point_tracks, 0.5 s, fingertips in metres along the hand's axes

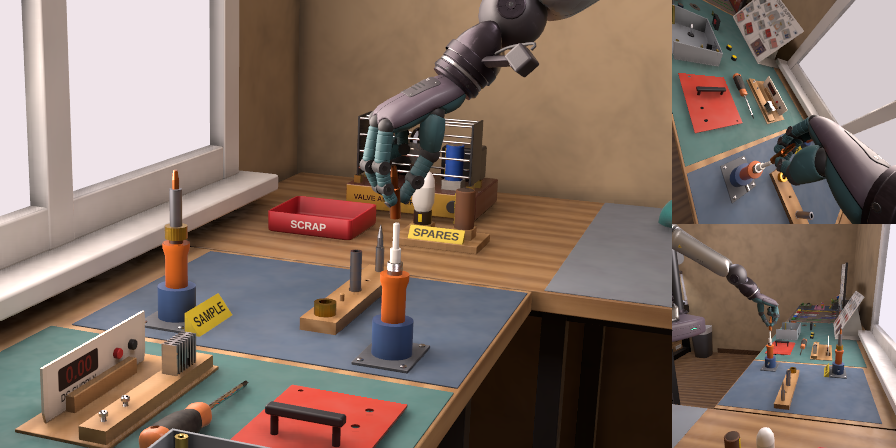R 71 -35 1265, -11 96 26, -96 -3 -28, 0, tips 15 41 123, 25 59 125, 6 53 124, -10 43 56, -22 42 51. Camera 471, 2 -97 -25
0: (411.6, 86.3, 1.234)
1: (406.5, 191.9, 1.268)
2: (389.8, 191.3, 1.262)
3 thumb: (0.015, 0.041, 0.123)
4 index: (0.025, 0.059, 0.125)
5 middle: (0.006, 0.053, 0.124)
6 ring: (-0.010, 0.043, 0.056)
7 little: (-0.022, 0.042, 0.051)

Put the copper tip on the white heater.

0: (419.8, 88.1, 1.249)
1: (409.4, 194.3, 1.272)
2: (393.0, 192.2, 1.266)
3 thumb: (0.017, 0.054, 0.118)
4 index: (0.022, 0.047, 0.121)
5 middle: (0.006, 0.051, 0.124)
6 ring: (-0.011, 0.043, 0.055)
7 little: (-0.021, 0.041, 0.051)
